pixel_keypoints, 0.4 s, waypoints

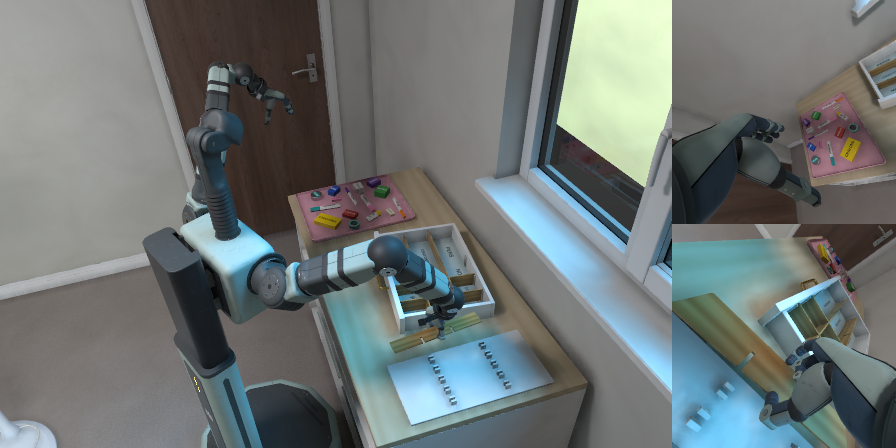R 289 316 1545, 13 89 43, -22 -40 89, 29, tips 13 11 91, 13 67 92, 5 38 54, -8 35 49. L -189 -356 1773, 9 79 60, -76 44 -47, 81, tips 13 10 103, 18 -89 104, 3 -89 105, -11 -90 102. Base. Camera 2025, -9 -79 -60

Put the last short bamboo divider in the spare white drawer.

R595589479600648484596637475t501504499i501495498m500500500r500501499 L437288500430347500455332500 B500500500
